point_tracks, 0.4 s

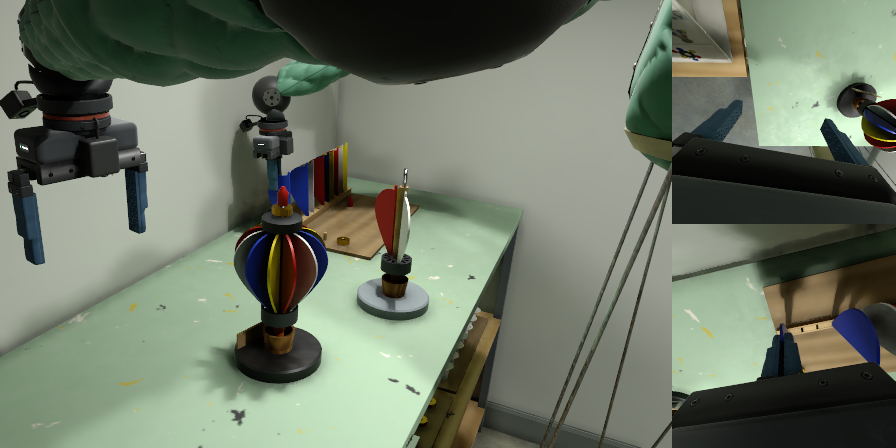R -145 -94 1406, 0 95 33, 38 -30 87, 3. L -269 12 646, -5 93 35, 61 -25 75, 110. Base. Camera 547, 6 -93 -35
0: (272.0, 133.3, 1.367)
1: (271.6, 184.7, 1.396)
2: (276.3, 182.3, 1.417)
10: (77.1, 125.1, 0.603)
11: (139.3, 219.5, 0.695)
12: (28.9, 251.5, 0.597)
base: (0.000, 0.000, 0.000)

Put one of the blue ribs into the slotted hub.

0: (271.9, 128.0, 1.364)
1: (271.8, 179.5, 1.394)
2: (275.8, 177.5, 1.412)
10: (76.9, 125.2, 0.603)
11: (139.2, 219.4, 0.695)
12: (28.9, 251.5, 0.597)
